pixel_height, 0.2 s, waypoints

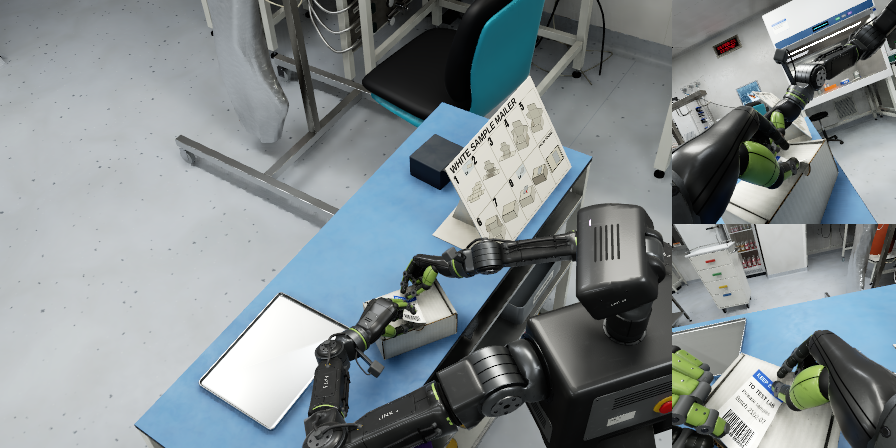R 12 1500 1154, -62 70 -36, -51 0 86, 0, tips 16 36 124, 16 57 125, 6 44 74, -10 40 66, -21 39 60. L 12 1477 1059, 63 68 39, -35 69 -63, 5, tips 19 -34 124, 15 -64 126, 7 -44 74, -10 -40 66, -21 -39 59. Base. Camera 1593, -8 73 68, 99 11 0

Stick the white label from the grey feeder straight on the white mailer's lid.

R407292083501502497503t493501500i497511503m500500500r500500500l500500500 L408318115500500500503t497503501i500500500m500500500r500499500l500500500 B500500500
